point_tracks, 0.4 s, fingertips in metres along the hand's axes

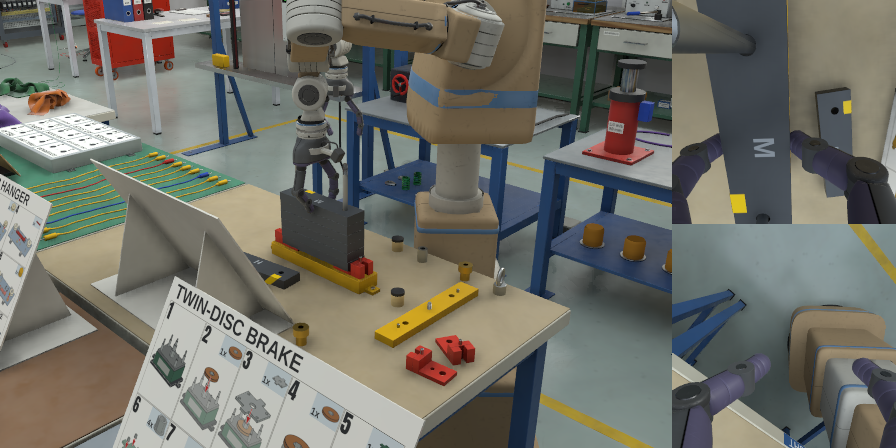R 3 -260 1986, 1 91 40, 100 1 -6, 64, tips 0 -19 146, 0 62 147. L -46 -40 1465, 1 91 40, -70 30 -65, 43, tips 0 10 145, 0 -50 147. Base. Camera 1510, -1 -91 -40
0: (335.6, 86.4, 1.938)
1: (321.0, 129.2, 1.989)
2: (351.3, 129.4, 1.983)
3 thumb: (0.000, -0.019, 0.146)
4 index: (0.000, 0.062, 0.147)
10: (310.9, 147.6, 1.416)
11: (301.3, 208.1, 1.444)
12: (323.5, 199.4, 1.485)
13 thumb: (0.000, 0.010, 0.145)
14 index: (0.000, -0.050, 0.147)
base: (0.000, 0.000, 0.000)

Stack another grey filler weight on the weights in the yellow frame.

0: (335.7, 86.4, 1.938)
1: (321.1, 129.2, 1.989)
2: (351.4, 129.4, 1.984)
10: (311.1, 146.4, 1.415)
11: (296.8, 209.0, 1.435)
12: (328.5, 196.3, 1.493)
13 thumb: (0.000, 0.023, 0.145)
14 index: (0.000, -0.070, 0.145)
